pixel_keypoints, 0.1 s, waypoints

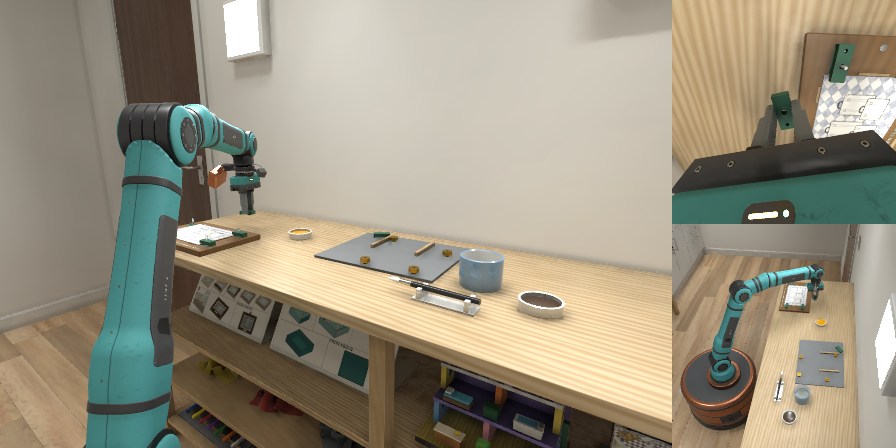R -307 -49 1328, 3 97 23, -39 22 -89, 21. Base. Camera 1180, -2 -97 -23

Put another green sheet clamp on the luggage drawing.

R368423540374472532369474548 B500500500
